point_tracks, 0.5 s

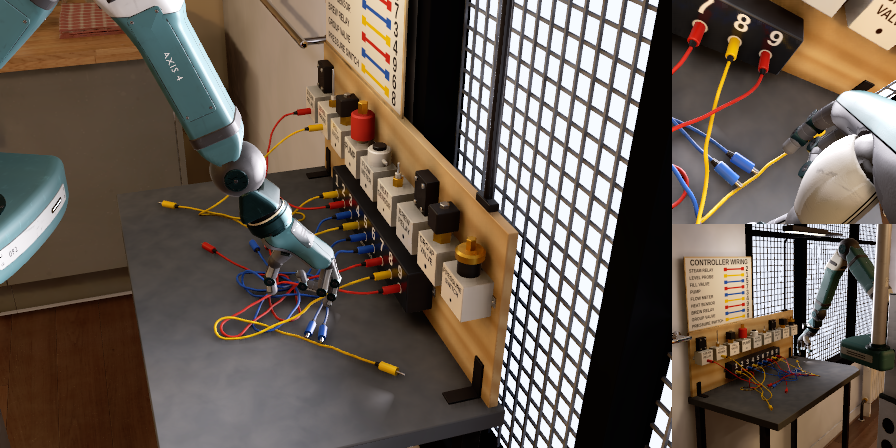R -54 105 1252, -17 79 59, 97 22 -2, 47, tips 15 4 123, 15 89 124, 6 43 74. Base. Camera 808, 0 -87 -50
0: (311.3, 230.2, 1.181)
1: (277.8, 287.7, 1.252)
2: (321.1, 297.7, 1.251)
3: (0.015, 0.004, 0.123)
4: (0.015, 0.089, 0.124)
5: (0.006, 0.043, 0.074)
base: (0.000, 0.000, 0.000)

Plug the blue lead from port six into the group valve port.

0: (299.0, 248.1, 1.232)
1: (268.0, 321.1, 1.260)
2: (309.7, 320.2, 1.283)
